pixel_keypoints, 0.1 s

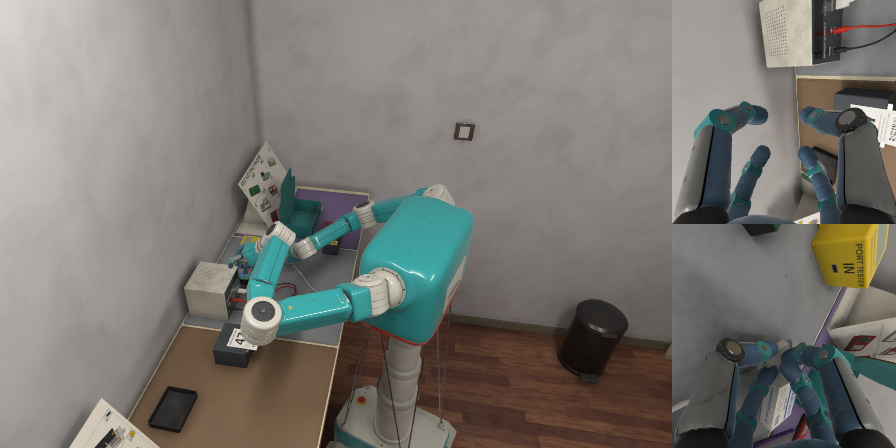R -205 129 1992, -42 18 89, 33 -88 33, 7, tips 0 -16 122, 6 0 118, 0 4 117, -17 0 122. L -305 132 1509, -67 45 59, 69 9 72, 43, tips 0 29 123, 28 0 123, 0 -28 123, -28 0 123. Base. Camera 1319, 2 -81 -59

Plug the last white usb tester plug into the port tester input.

R460529511446540506446535504t500520488i482500486m500483487r529500480 L425537500t500500500i500500499m500501500r499500500 B500500500
